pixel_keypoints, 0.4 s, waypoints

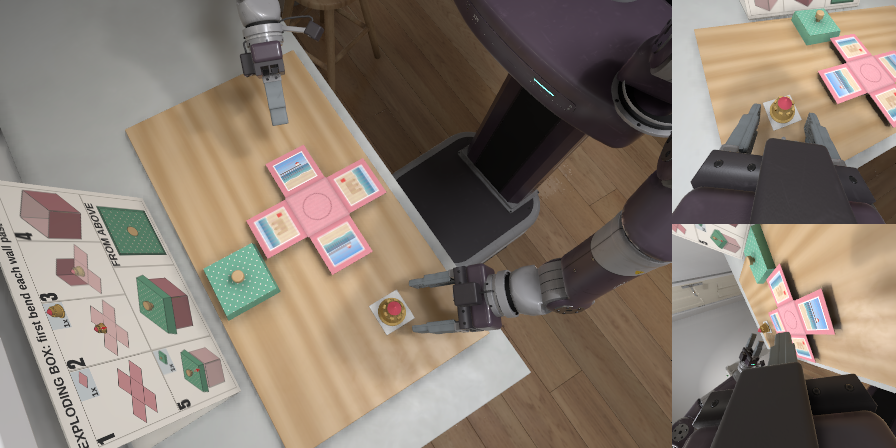R -101 -189 819, 16 95 27, -11 -25 96, 0. L 140 136 763, -79 23 57, -2 -94 35, 64. Base. Camera 1622, 0 -34 -94

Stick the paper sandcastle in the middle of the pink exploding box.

R430235500 L618613549552589544554662547 B500500500
